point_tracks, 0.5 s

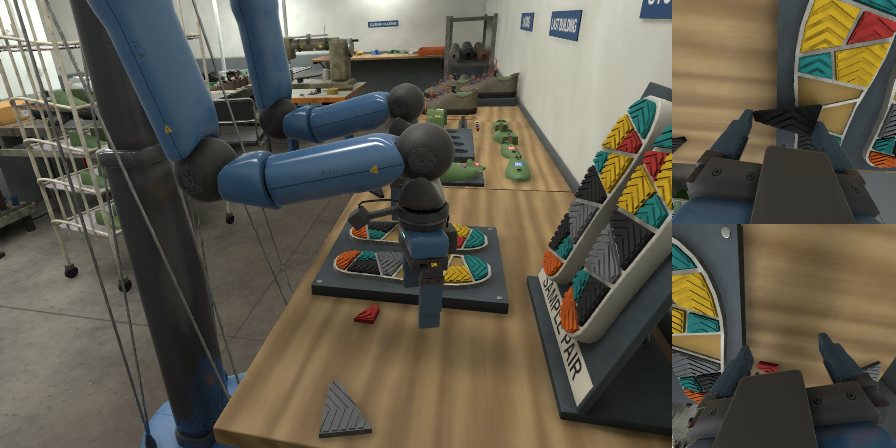R 126 111 661, 6 91 42, 6 41 -91, 94. L 151 -39 977, 5 91 42, -38 41 -83, 85. Base. Camera 432, -5 -91 -41
0: (421.2, 224.2, 0.611)
1: (410.8, 277.1, 0.713)
2: (428.8, 320.4, 0.609)
10: (404.0, 152.4, 0.927)
11: (397.0, 214.6, 0.934)
12: (409.2, 196.7, 1.021)
base: (0.000, 0.000, 0.000)

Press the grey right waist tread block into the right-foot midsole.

0: (362.6, 266.7, 0.520)
1: (359.9, 321.1, 0.621)
2: (371.7, 380.3, 0.517)
10: (407.3, 174.2, 0.799)
11: (400.0, 245.2, 0.808)
12: (412.0, 223.8, 0.889)
